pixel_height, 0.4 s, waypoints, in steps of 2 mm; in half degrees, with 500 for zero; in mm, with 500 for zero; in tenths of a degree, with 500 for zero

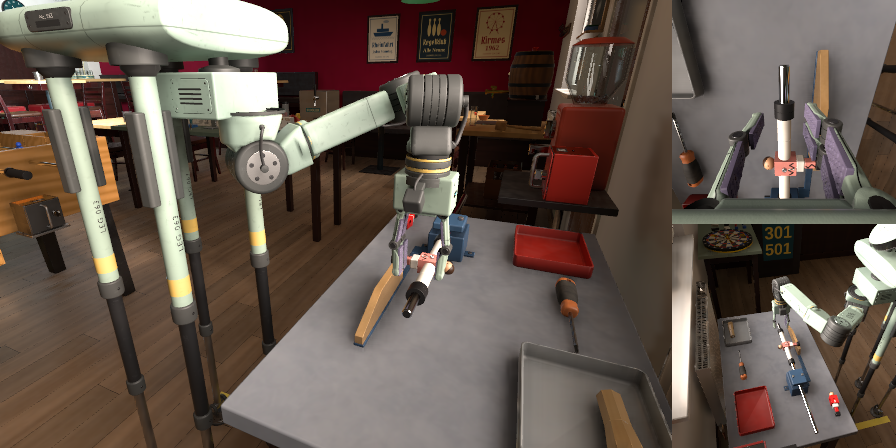R 130 278 534, 0 100 0, -90 0 43, 50. Base. Camera 1177, 0 36 93, 100 1 0

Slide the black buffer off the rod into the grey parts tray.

R417285429500500500500 B500500500
